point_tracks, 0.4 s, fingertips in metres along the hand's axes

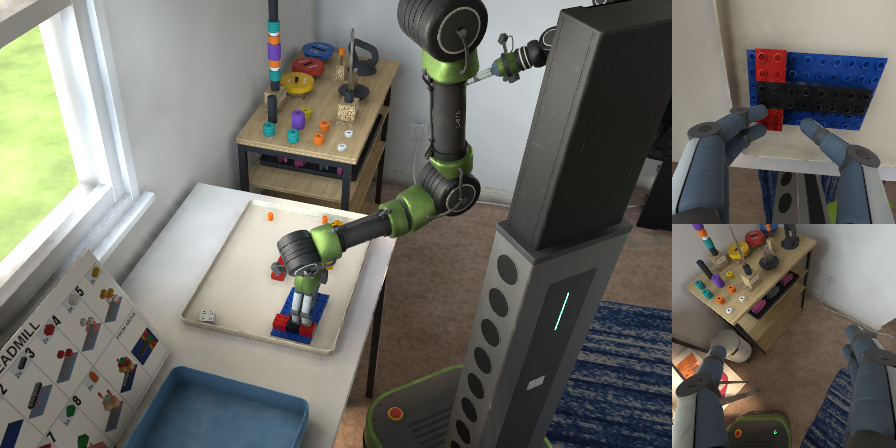R 419 -408 1853, -35 12 93, 89 -26 37, 126, tips 0 -75 146, 12 74 147, -12 74 147. L -66 202 1511, -6 81 58, 30 -54 78, 36, tips 0 27 144, 12 -27 146, -12 -27 146. Base. Camera 1166, 4 -77 -63
0: (509.4, 63.3, 1.741)
1: (462.6, 82.6, 1.826)
2: (504.7, 73.3, 1.880)
3 thumb: (0.000, -0.075, 0.146)
4 index: (0.012, 0.074, 0.147)
5 middle: (-0.012, 0.074, 0.147)
10: (308.1, 270.7, 1.441)
11: (310.3, 303.1, 1.533)
12: (302.1, 319.0, 1.489)
13 thumb: (0.000, 0.027, 0.144)
14 index: (0.012, -0.027, 0.146)
15 middle: (-0.012, -0.027, 0.146)
base: (0.000, 0.000, 0.000)

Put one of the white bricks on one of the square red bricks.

0: (509.6, 63.4, 1.741)
1: (462.8, 82.7, 1.826)
2: (504.8, 73.3, 1.880)
10: (305.9, 239.0, 1.514)
11: (311.2, 271.7, 1.606)
12: (297.2, 284.9, 1.565)
13 thumb: (0.000, 0.028, 0.146)
15 middle: (-0.012, -0.028, 0.146)
